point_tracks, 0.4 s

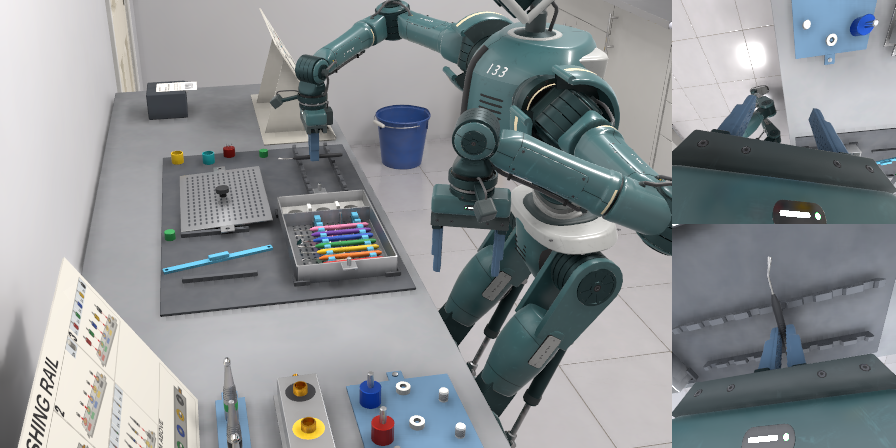R -53 -166 1928, 1 89 46, -18 -45 87, 9. L 196 61 1213, 1 89 46, -98 -7 16, 75. Base. Camera 785, -1 -89 -46
0: (311.9, 105.6, 1.872)
1: (314.0, 155.8, 1.915)
2: (312.1, 151.3, 1.940)
10: (470.8, 191.1, 1.158)
11: (433.4, 260.8, 1.220)
12: (497.4, 266.0, 1.205)
base: (0.000, 0.000, 0.000)

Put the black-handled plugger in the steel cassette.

0: (315.6, 100.3, 1.784)
1: (317.6, 152.8, 1.828)
2: (315.8, 148.6, 1.850)
10: (470.8, 191.0, 1.158)
11: (433.4, 260.8, 1.220)
12: (497.4, 265.9, 1.205)
